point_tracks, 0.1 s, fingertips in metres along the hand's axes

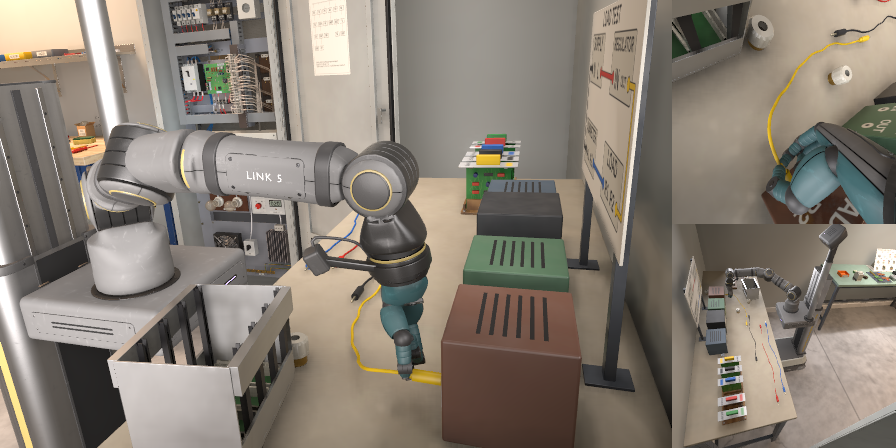R 79 166 541, 13 94 -31, 22 28 94, 0, tips 17 32 89, 16 44 92, 5 36 57. Base. Camera 372, -7 -95 -31
0: (391.4, 269.9, 0.578)
1: (409.9, 380.8, 0.532)
2: (411.5, 380.6, 0.550)
3 thumb: (0.017, 0.032, 0.089)
4 index: (0.016, 0.044, 0.092)
5 middle: (0.005, 0.036, 0.057)
base: (0.000, 0.000, 0.000)

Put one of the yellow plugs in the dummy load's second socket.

0: (398.2, 269.0, 0.576)
1: (418.3, 380.2, 0.529)
2: (419.6, 380.1, 0.547)
3 thumb: (0.019, 0.054, 0.073)
4 index: (0.021, 0.023, 0.073)
5 middle: (0.005, 0.037, 0.054)
